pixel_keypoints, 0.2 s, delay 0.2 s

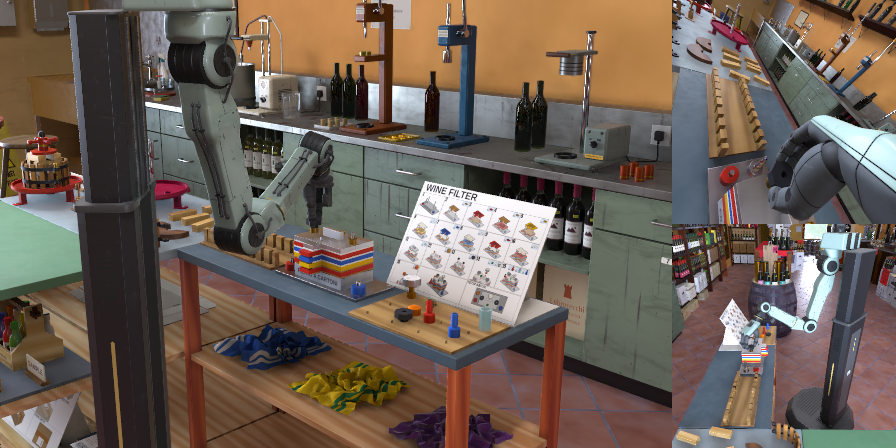R -62 -14 2335, 0 95 30, 7 -30 95, 35, tips 19 28 148, 31 82 150, 8 84 149, -13 48 76. Base. Camera 763, -1 -96 -27

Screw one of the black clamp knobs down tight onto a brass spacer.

R476428500473493504482488495t503525493i498483496m499483495r500501495 B500500500
